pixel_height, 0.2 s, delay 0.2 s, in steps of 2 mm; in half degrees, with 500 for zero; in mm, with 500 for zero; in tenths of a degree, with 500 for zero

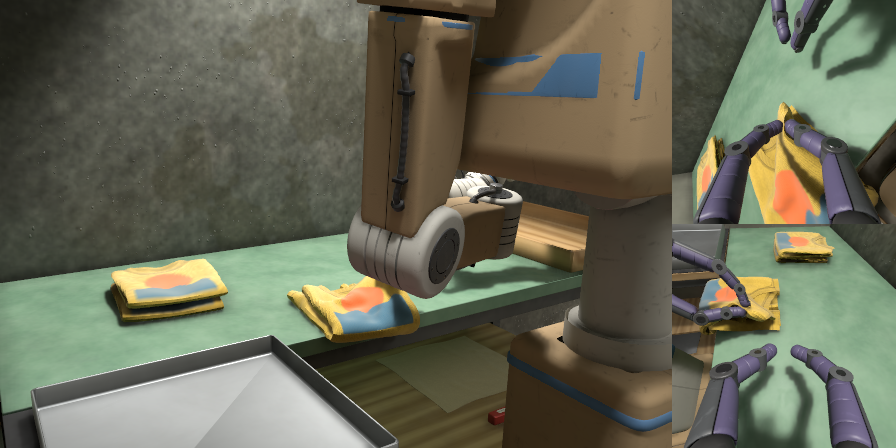R 149 292 1071, -75 61 -25, -32 0 95, 15, tips 0 -16 146, 0 15 147. L 92 305 972, -32 59 74, 74 65 -20, 0, tips 0 9 147, 0 -8 148. Base. Camera 1175, 0 24 97, 100 -1 0

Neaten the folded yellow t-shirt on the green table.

R416239442500500500501t500500500i500500500 L389269428499497498500t500485493i500521489 B500500500
